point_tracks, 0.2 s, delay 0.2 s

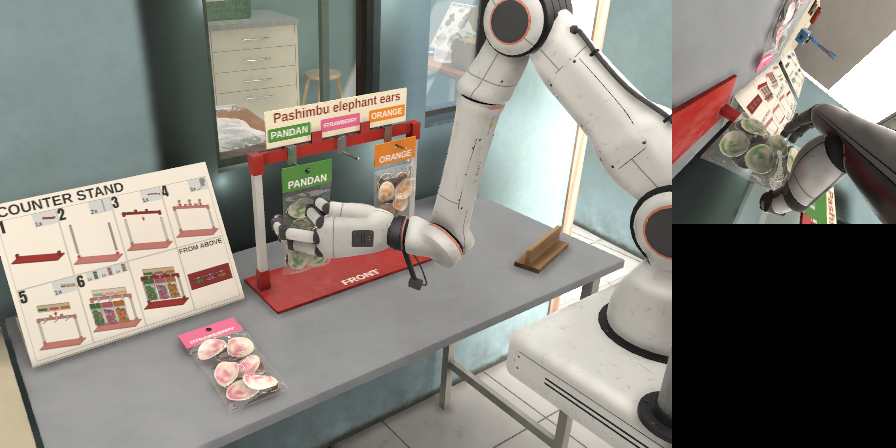R -56 -9 1287, -57 -34 75, -82 22 -52, 108, tips 21 1 176, 34 129 178, 9 130 178, -14 60 80, -31 60 72. Base. Camera 722, -1 -90 -43
0: (341.2, 239.6, 1.197)
1: (333.3, 211.6, 1.320)
2: (280.0, 225.5, 1.254)
3: (0.021, 0.001, 0.176)
4: (0.034, 0.129, 0.178)
5: (0.009, 0.130, 0.178)
6: (-0.014, 0.060, 0.080)
7: (-0.031, 0.060, 0.072)
base: (0.000, 0.000, 0.000)

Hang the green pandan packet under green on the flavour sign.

0: (333.2, 235.3, 1.218)
1: (323.2, 209.1, 1.337)
2: (276.5, 220.9, 1.279)
3: (0.022, 0.019, 0.177)
4: (0.033, 0.119, 0.179)
5: (0.009, 0.122, 0.178)
6: (-0.014, 0.060, 0.079)
